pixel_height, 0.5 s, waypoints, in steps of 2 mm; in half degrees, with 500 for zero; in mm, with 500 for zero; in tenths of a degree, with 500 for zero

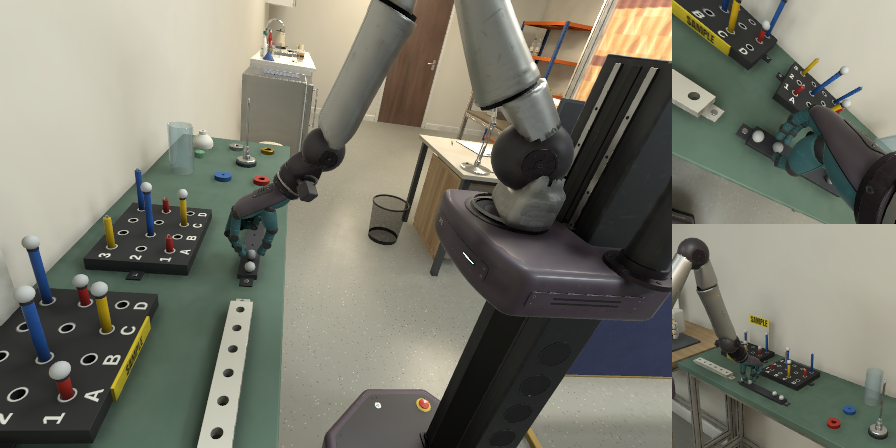R -103 396 592, 0 100 0, -99 0 -11, 20, tips 15 29 124, 24 63 126, 6 64 125, -10 40 66, -21 39 59. Base. Camera 1283, 7 47 88, 99 -15 0

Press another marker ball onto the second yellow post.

R250250441500500500480t500502500i500496500m500492500r500500500l500500500 B500500500
